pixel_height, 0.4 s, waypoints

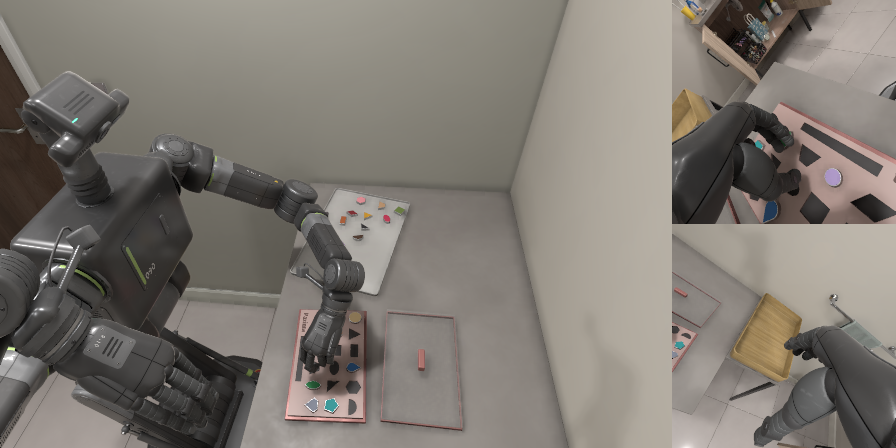R -233 521 248, 0 100 0, 98 0 -19, 96, tips 15 -12 123, 21 106 124, 4 106 125, -13 107 122, -28 104 102. L -81 953 531, 0 100 -1, 52 1 86, 28, tips 15 -25 124, 24 -68 126, 6 -68 126, -10 -40 66, -21 -39 60. Base. Camera 1019, -3 70 71, 100 4 0

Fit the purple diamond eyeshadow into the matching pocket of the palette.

R163389498 L327299066501477500500t500500500i500500500m500500500r500500501l501500500 B500500500
